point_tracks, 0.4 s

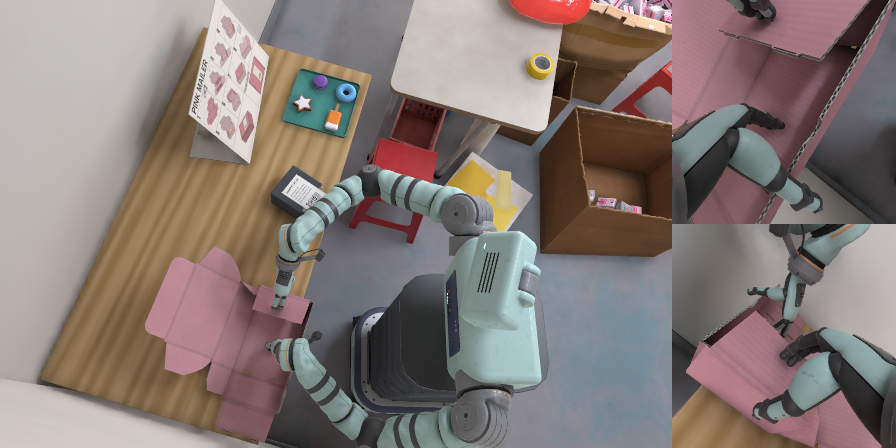R -144 196 1500, -11 41 91, -32 85 -42, 60, tips 13 3 105, 18 75 105, 3 76 105. L -130 367 1505, 24 53 81, 82 34 -46, 81, tips 13 11 103, 18 -88 105, 3 -103 102. Base. Camera 2380, 8 -35 -93
0: (283.8, 279.8, 1.391)
1: (288.1, 280.6, 1.517)
2: (277.7, 306.6, 1.483)
3: (0.013, 0.003, 0.105)
4: (0.018, 0.075, 0.105)
5: (0.003, 0.076, 0.105)
10: (273.9, 339.8, 1.408)
11: (302.5, 363.2, 1.482)
12: (274.4, 346.9, 1.529)
13: (0.013, 0.011, 0.103)
14: (0.018, -0.088, 0.105)
15: (0.003, -0.103, 0.102)
base: (0.000, 0.000, 0.000)

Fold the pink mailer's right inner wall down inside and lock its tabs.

0: (283.4, 279.9, 1.393)
1: (287.8, 280.8, 1.519)
2: (277.4, 306.5, 1.485)
4: (0.018, 0.074, 0.105)
10: (273.2, 340.2, 1.418)
11: (302.8, 363.8, 1.489)
12: (276.1, 348.1, 1.538)
13: (0.014, 0.005, 0.105)
14: (0.019, -0.089, 0.104)
15: (0.006, -0.082, 0.107)
